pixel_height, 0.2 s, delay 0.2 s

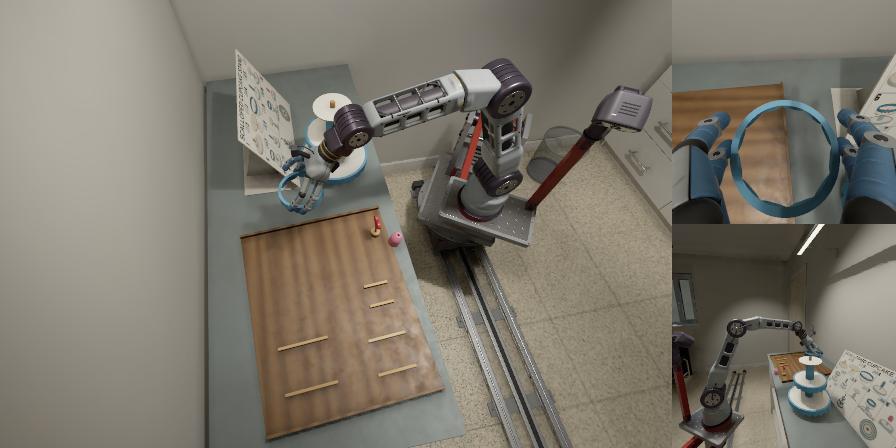R -117 787 568, -61 78 -12, -18 1 98, 120, tips 18 -68 147, 18 68 146, -18 69 146, -18 -69 146. Base. Camera 1001, 0 87 50, 100 1 0

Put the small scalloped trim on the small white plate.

R300151282500511500499t500500500i500500500m500496501r500504501 B500500500
